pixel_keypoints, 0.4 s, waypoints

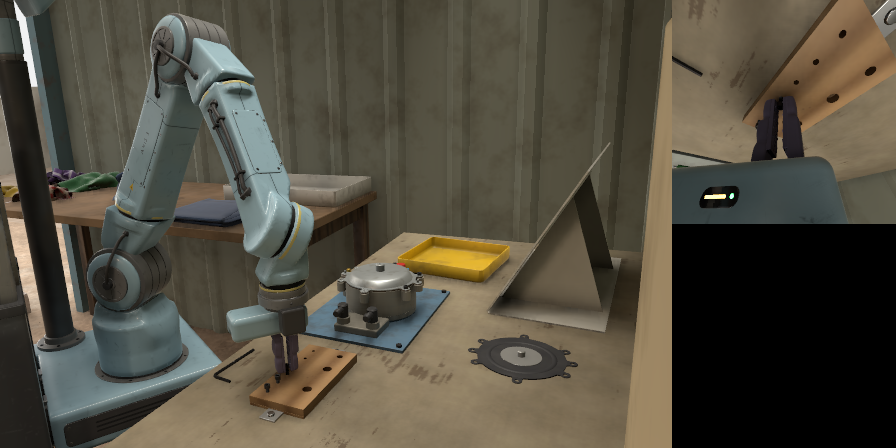R -67 195 764, 5 97 24, 92 -14 36, 7. Base. Camera 405, -4 -97 -24

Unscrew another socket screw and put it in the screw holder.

R447588502445709503459704500 B500500500
